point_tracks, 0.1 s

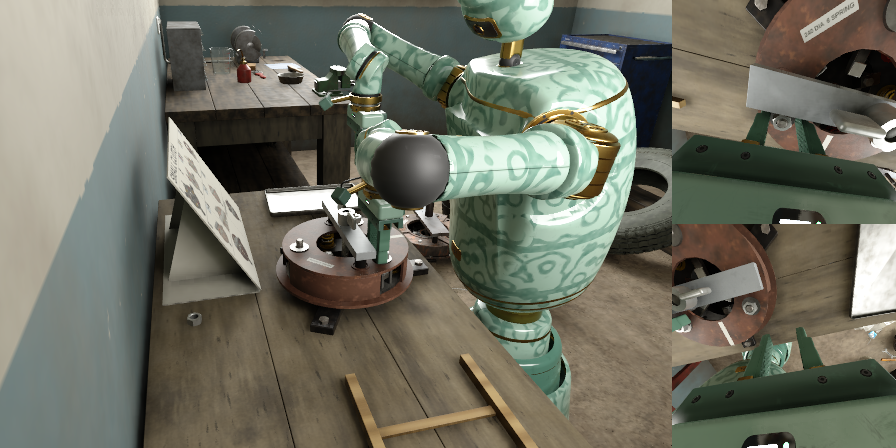R 59 -137 1130, -3 90 44, -26 -43 87, 34. L 79 53 964, -1 90 44, -29 -42 86, 34. Base. Camera 582, 2 -90 -44
0: (364.1, 108.0, 1.078)
1: (365.1, 165.6, 1.107)
2: (357.7, 157.8, 1.153)
10: (379.4, 192.5, 0.912)
11: (371.4, 244.1, 0.988)
12: (381.7, 257.4, 0.941)
base: (0.000, 0.000, 0.000)

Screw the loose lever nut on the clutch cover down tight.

0: (364.2, 108.0, 1.078)
1: (365.3, 165.5, 1.106)
2: (357.8, 157.7, 1.153)
10: (381.6, 192.1, 0.913)
11: (371.7, 244.0, 0.988)
12: (385.2, 256.8, 0.943)
